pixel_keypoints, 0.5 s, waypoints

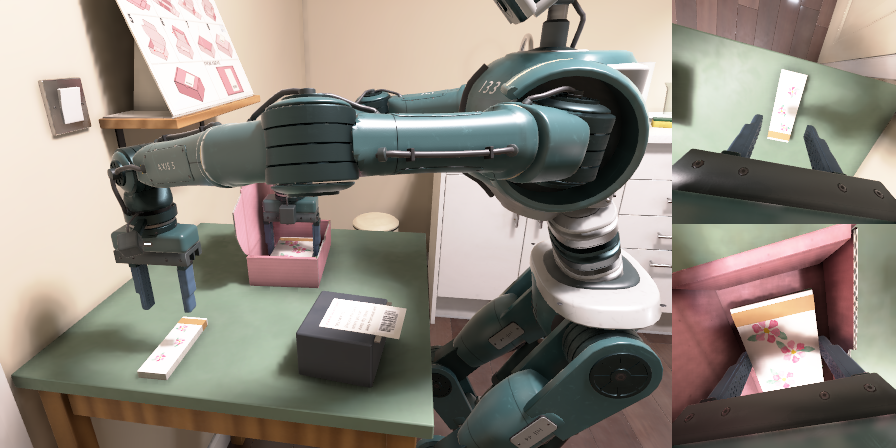R -93 55 948, 2 93 38, 99 3 -11, 89. L -256 118 657, 3 93 36, -99 -3 16, 58. Base. Camera 1217, -2 -93 -37

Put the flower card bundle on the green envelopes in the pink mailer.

R454463503435539502480541503 L319504500 B500500500
